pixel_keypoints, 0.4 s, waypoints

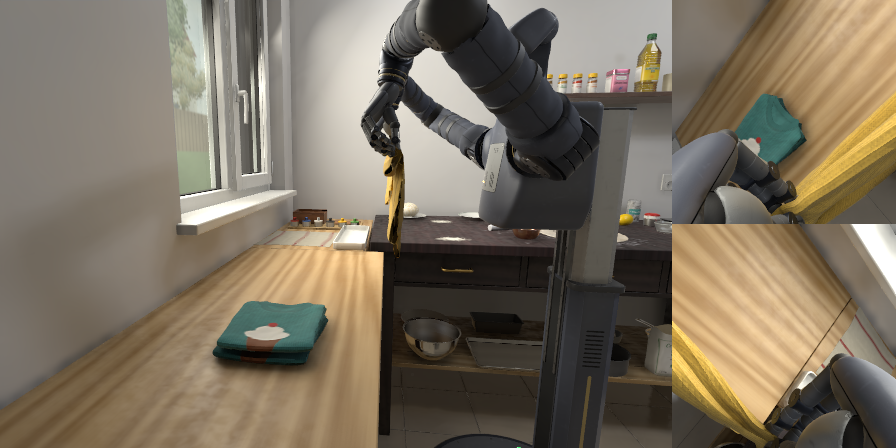R 173 -227 1207, 46 84 29, -89 41 20, 0, tips 15 37 125, 21 52 126, 1 52 127, -13 47 122, -28 49 110. L 124 -164 836, 40 91 -11, 89 -41 -19, 0, tips 15 -38 125, 22 -53 126, 5 -51 127, -13 -47 122, -28 -49 109. Base. Camera 1206, 0 -99 -17

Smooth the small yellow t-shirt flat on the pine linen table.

R537342500555392501552395500t506541477i497474487m504487493r500500500l500501500 L533318499t505459478i497523489m500515492r500500500l500500500 B500500500
